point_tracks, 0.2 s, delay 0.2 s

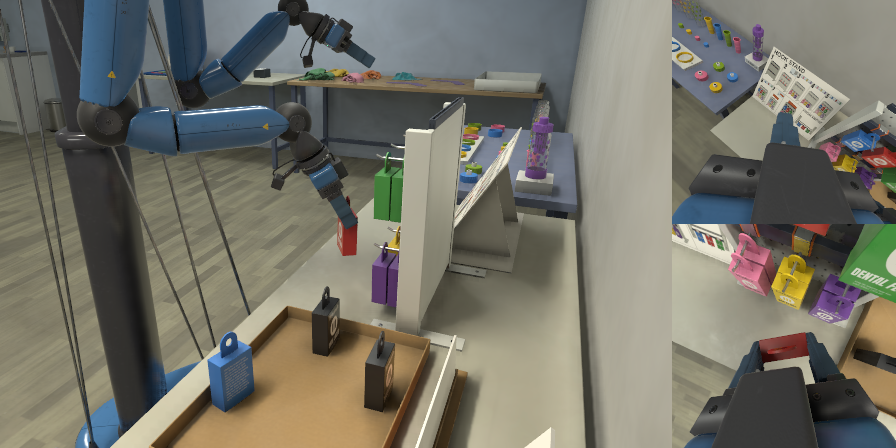R 21 -19 1058, 47 79 40, 18 36 -92, 60. L 83 -416 1290, 84 48 26, 12 31 -94, 0. Base. Camera 1301, 0 -93 -38
0: (317.2, 166.3, 1.010)
1: (341.4, 207.8, 1.094)
2: (348.9, 220.9, 1.021)
10: (327.9, 32.7, 1.258)
11: (368.3, 59.9, 1.280)
12: (366.9, 59.8, 1.299)
base: (0.000, 0.000, 0.000)

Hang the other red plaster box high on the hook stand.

0: (329.9, 115.2, 1.008)
1: (359.5, 163.6, 1.072)
2: (355.0, 172.8, 1.004)
10: (328.2, 32.8, 1.258)
11: (368.6, 60.0, 1.280)
12: (367.1, 60.0, 1.300)
